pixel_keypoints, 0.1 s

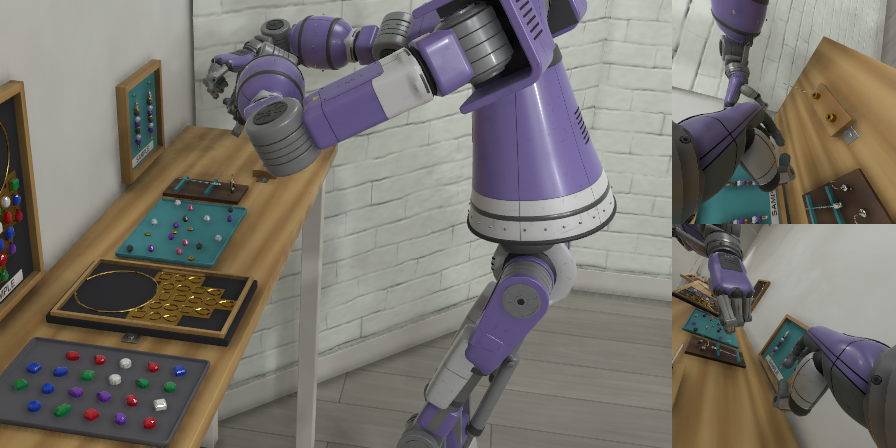R -249 -255 1906, -39 92 -3, -51 -25 -82, 10, tips 17 29 106, 17 65 107, 6 43 75, -10 41 66. L -201 -182 1785, -55 73 42, -4 47 -88, 6, tips 18 -32 106, 18 -62 108, 7 -43 74, -10 -40 66. Base. Camera 729, 4 -90 -44

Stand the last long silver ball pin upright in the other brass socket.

R405242500388324501377314499t500500500i500500500m500500500r500500501 L408293491385376493387369493t500501500i500500500m500500500r500500500 B500500500
